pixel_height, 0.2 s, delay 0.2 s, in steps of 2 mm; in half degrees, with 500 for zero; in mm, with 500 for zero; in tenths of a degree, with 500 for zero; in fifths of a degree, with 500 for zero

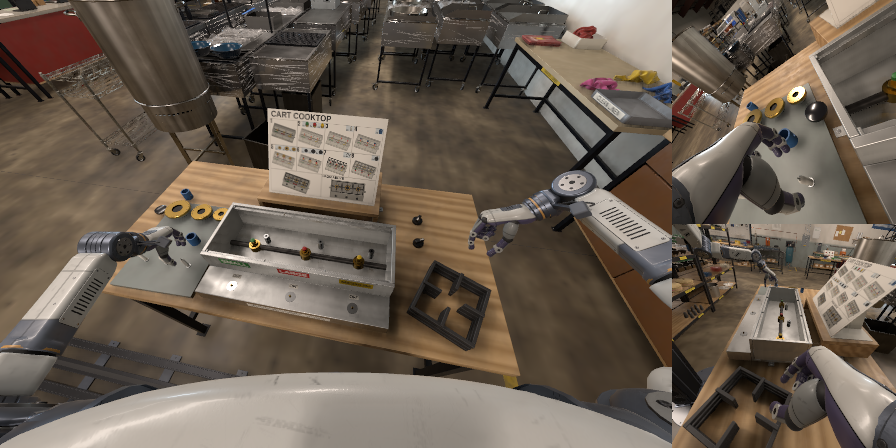R 389 511 317, -23 87 -44, -89 0 46, 17, tips 15 24 124, 15 70 125, 6 43 74, -10 40 66, -21 39 59. L -517 629 381, 0 100 0, 11 0 -99, 59, tips 15 -5 124, 23 -77 125, 6 -79 125, -10 -40 66, -21 -39 60. Base. Head 0 52. Camera 1523, 0 79 62, 100 0 0

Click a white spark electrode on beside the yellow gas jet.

R480247506500500500499t500500500i500499500m500500500r500500500l500500500 L178256439499503500473t500482500i500510500m500511500r500500499l500500500 B500500500
